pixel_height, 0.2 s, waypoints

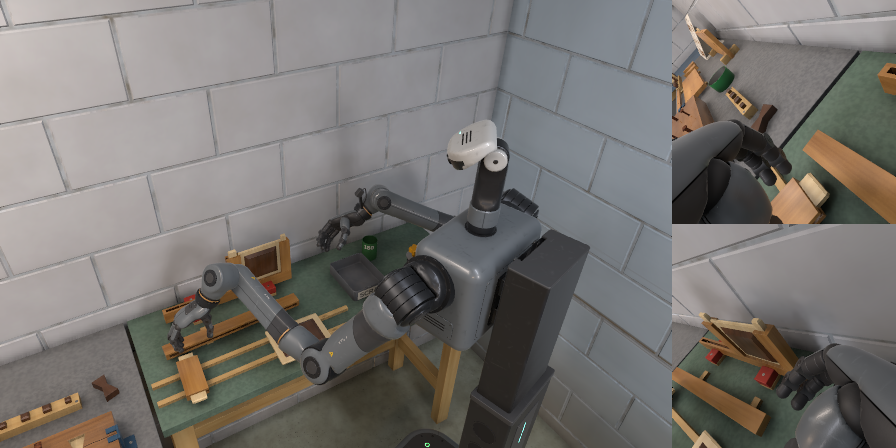R -18 995 1294, -37 51 -78, -74 35 58, 62, tips 17 7 124, 27 86 124, 6 86 125, -16 86 121. L -391 1076 979, 7 100 -5, 96 -5 28, 62, tips 17 -7 123, 27 -86 125, 6 -86 124, -16 -86 121. Base. Camera 1180, 0 58 82, 100 0 0

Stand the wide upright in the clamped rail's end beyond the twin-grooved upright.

R329244185500500500501t500500500i500500500m500501500r500500500 L188353079496485502499t500500500i500500500m500500500r500501500 B500500500
